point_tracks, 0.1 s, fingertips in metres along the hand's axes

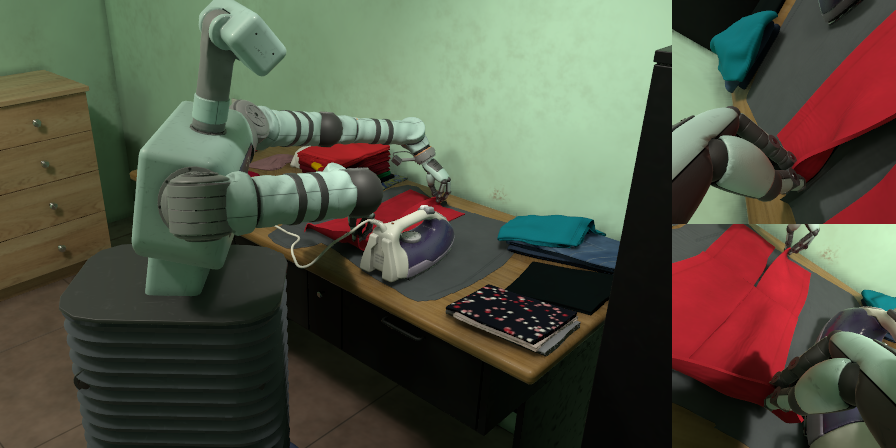R 51 31 1668, -15 82 55, 87 -15 46, 0, tips 12 36 105, 19 44 106, 4 40 105. L 293 -73 1930, 9 85 52, -76 -28 59, 0, tips 12 -32 105, 18 -39 104, 3 -42 107. Camera 788, -1 -91 -42
0: (364.0, 194.5, 1.602)
1: (352.0, 236.2, 1.663)
2: (359.0, 234.9, 1.672)
3 thumb: (0.012, 0.036, 0.105)
4 index: (0.019, 0.044, 0.106)
5 middle: (0.004, 0.040, 0.105)
10: (437.3, 159.7, 1.868)
11: (434.7, 196.6, 1.936)
12: (440.7, 198.4, 1.924)
13 thumb: (0.012, -0.032, 0.105)
14 index: (0.018, -0.039, 0.104)
15 middle: (0.003, -0.042, 0.107)

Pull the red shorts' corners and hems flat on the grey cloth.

0: (363.9, 194.4, 1.602)
1: (352.0, 236.2, 1.663)
2: (358.9, 234.9, 1.672)
3 thumb: (0.020, 0.080, 0.074)
4 index: (0.014, 0.012, 0.086)
5 middle: (0.004, 0.028, 0.096)
10: (439.2, 159.2, 1.871)
11: (435.3, 195.7, 1.941)
12: (441.4, 197.5, 1.930)
13 thumb: (0.020, -0.076, 0.075)
14 index: (0.014, -0.013, 0.086)
15 middle: (0.005, -0.023, 0.095)
